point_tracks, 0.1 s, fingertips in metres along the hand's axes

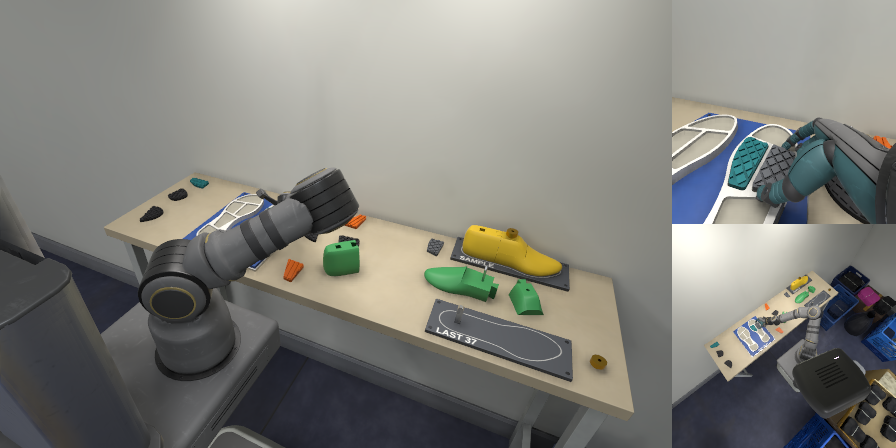R -157 -21 1127, -54 43 72, 53 -49 69, 38, tips 12 5 105, 12 72 105, 5 38 52. Base. Camera 662, 1 -82 -57
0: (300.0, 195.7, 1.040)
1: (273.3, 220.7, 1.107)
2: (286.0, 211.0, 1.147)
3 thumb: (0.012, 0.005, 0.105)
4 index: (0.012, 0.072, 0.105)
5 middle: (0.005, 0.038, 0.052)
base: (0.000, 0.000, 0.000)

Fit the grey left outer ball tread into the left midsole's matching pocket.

0: (300.7, 196.2, 1.041)
1: (273.4, 220.9, 1.107)
2: (286.4, 211.0, 1.148)
3 thumb: (0.012, 0.004, 0.105)
4 index: (0.012, 0.074, 0.105)
5 middle: (0.005, 0.038, 0.053)
